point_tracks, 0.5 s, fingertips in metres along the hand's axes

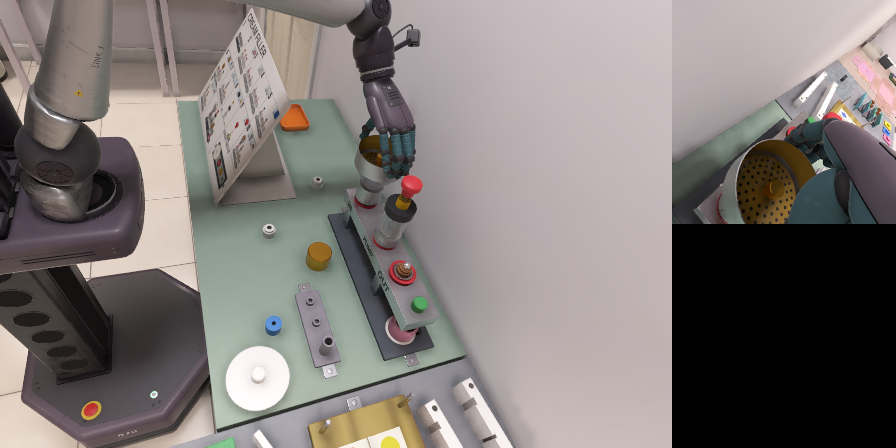R 91 -136 720, -19 63 75, 59 68 -43, 96, tips 15 -11 123, 22 105 124, 4 103 125, -13 99 121, -28 98 106. Base. Camera 1476, 19 -63 -75
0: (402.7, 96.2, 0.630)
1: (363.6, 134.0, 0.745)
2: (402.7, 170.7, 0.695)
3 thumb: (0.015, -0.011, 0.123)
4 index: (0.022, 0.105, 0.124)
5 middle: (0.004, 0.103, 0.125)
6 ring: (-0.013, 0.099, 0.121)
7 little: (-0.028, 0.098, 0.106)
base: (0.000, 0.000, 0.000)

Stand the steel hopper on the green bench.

0: (402.7, 95.5, 0.629)
1: (363.5, 136.5, 0.737)
2: (401.8, 166.3, 0.701)
3 thumb: (0.016, 0.043, 0.123)
4 index: (0.021, 0.075, 0.129)
5 middle: (0.004, 0.083, 0.125)
6 ring: (-0.013, 0.097, 0.121)
7 little: (-0.028, 0.097, 0.106)
